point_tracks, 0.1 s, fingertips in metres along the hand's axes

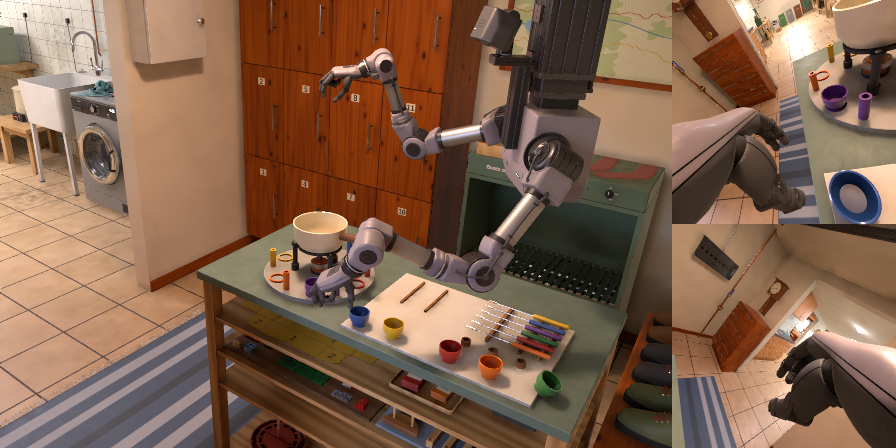R -22 -455 2072, -48 79 38, -87 -41 -27, 30, tips 15 25 125, 22 69 125, 5 70 125, -11 40 66, -27 38 59. L -1 210 1564, 7 86 51, 96 8 -27, 64, tips 15 -7 124, 24 -86 126, 5 -87 125, -11 -40 66, -27 -37 59. Base. Camera 931, 3 -91 -41
0: (345.5, 65.0, 2.027)
1: (335.0, 98.3, 2.079)
2: (322.8, 91.8, 2.066)
3 thumb: (0.015, 0.025, 0.125)
4 index: (0.022, 0.069, 0.125)
5 middle: (0.005, 0.070, 0.125)
6 ring: (-0.011, 0.040, 0.066)
7 little: (-0.027, 0.038, 0.059)
10: (331.1, 264.8, 1.502)
11: (349.6, 303.2, 1.552)
12: (319.5, 299.5, 1.575)
13 thumb: (0.015, -0.007, 0.124)
14 index: (0.024, -0.086, 0.126)
15 middle: (0.005, -0.087, 0.125)
16 ring: (-0.011, -0.040, 0.066)
17 little: (-0.027, -0.037, 0.059)
base: (0.000, 0.000, 0.000)

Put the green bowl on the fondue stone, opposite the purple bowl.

0: (345.5, 65.1, 2.027)
1: (335.1, 98.4, 2.079)
2: (322.8, 91.9, 2.065)
6 ring: (-0.012, 0.041, 0.066)
10: (338.9, 273.5, 1.455)
11: (357.7, 312.3, 1.507)
12: (325.6, 311.4, 1.519)
14 index: (0.025, -0.086, 0.126)
15 middle: (0.005, -0.086, 0.125)
